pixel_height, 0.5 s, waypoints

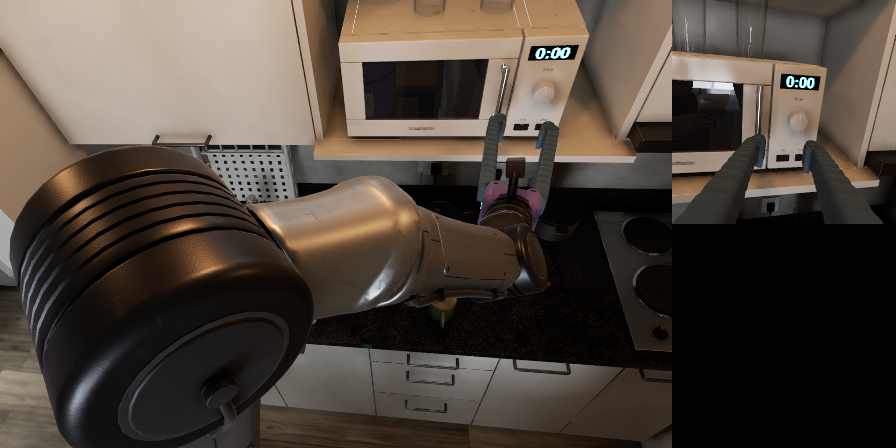R 296 587 683, 34 27 90, 93 2 -36, 62. Camera 1273, -8 77 64, 99 10 0

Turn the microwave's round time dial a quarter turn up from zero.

R546106705522476492500
